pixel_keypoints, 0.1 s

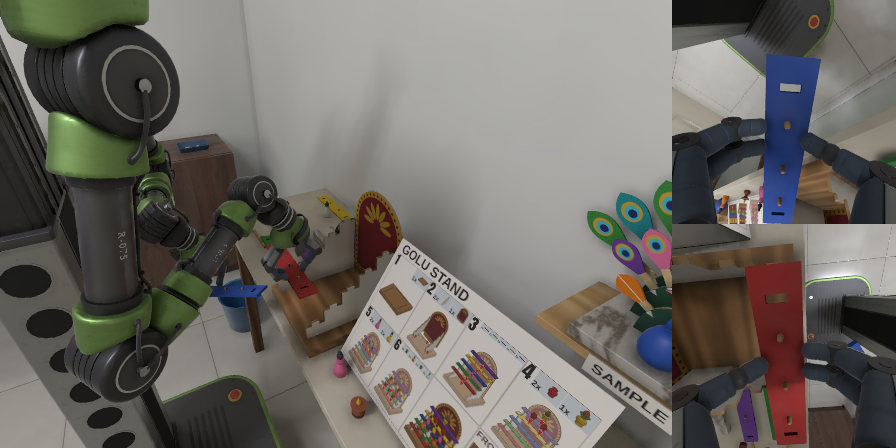R -100 118 839, 1 87 50, -88 24 -41, 32, tips 0 -24 128, 12 25 131, -12 25 130. L -313 173 910, 27 92 30, 42 -39 82, 32, tips 0 25 129, 12 -24 130, -12 -24 130. Base. Camera 666, -1 -86 -51

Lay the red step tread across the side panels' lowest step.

R459545485469604484455611491t500507497i500495499m500495498 L360537500383593494373605507t500493497i500506498m500505498
